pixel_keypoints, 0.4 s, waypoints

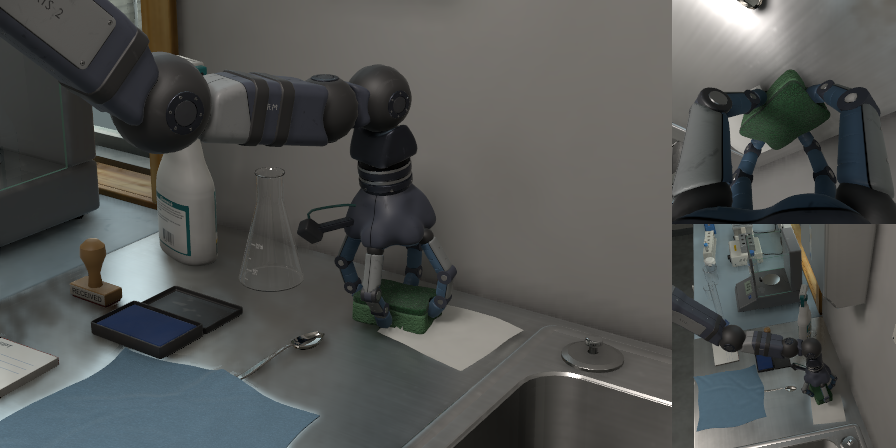R 72 89 1308, 11 89 45, 45 -45 78, 56, tips 0 -37 146, 43 0 146, 0 35 145, -43 1 146. Base. Camera 1498, 0 -93 -36

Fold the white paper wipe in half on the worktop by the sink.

R548445491550601499571562488t500504500i493500499m500497500r508499499 B500500500
